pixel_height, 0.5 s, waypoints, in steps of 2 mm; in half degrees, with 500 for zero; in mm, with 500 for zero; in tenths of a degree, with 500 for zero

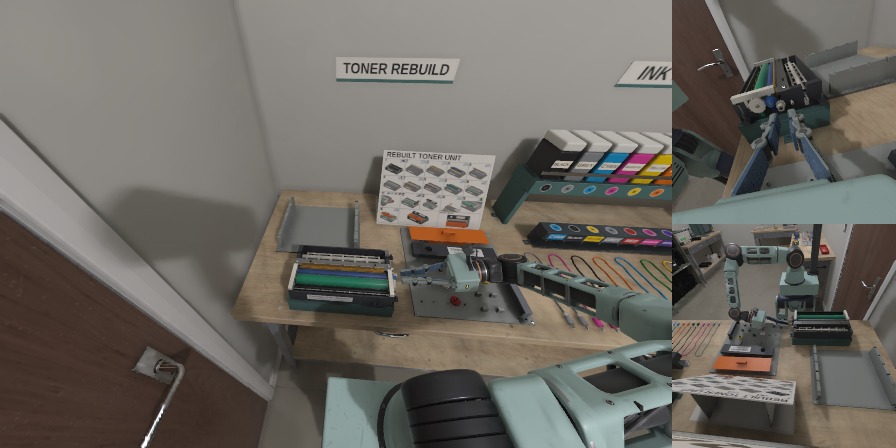R 222 602 378, -96 27 8, 8 0 100, 17. Base. Camera 1559, 0 70 71, 100 0 0

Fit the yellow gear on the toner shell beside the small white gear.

R407275479500500500484 B500500500
